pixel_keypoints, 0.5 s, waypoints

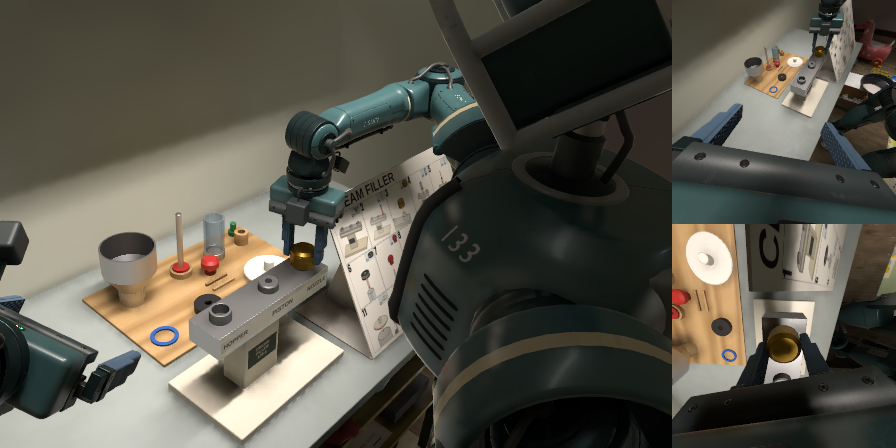R -54 46 976, -9 84 53, 92 27 -28, 44. L -243 101 532, 2 5 100, 91 41 -4, 110. Base. Camera 761, 10 -85 -52

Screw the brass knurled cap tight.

R471445500445531498489547502 L154699500 B500500500
